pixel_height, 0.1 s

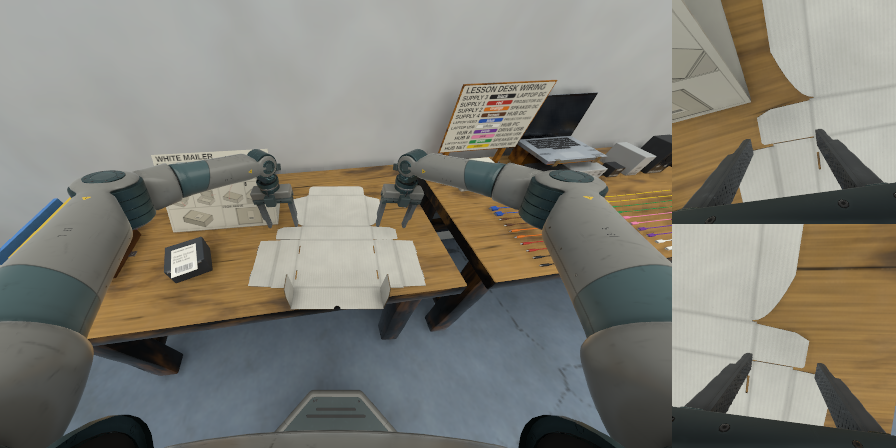R 210 625 581, -8 100 -1, 100 8 1, 90. L -202 625 581, 8 100 -2, 100 -8 0, 90. Base. Head 0 47. Camera 697, 0 73 68, 100 0 0

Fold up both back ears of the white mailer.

R390221070502500499500 L282222070502500501500 B500500500
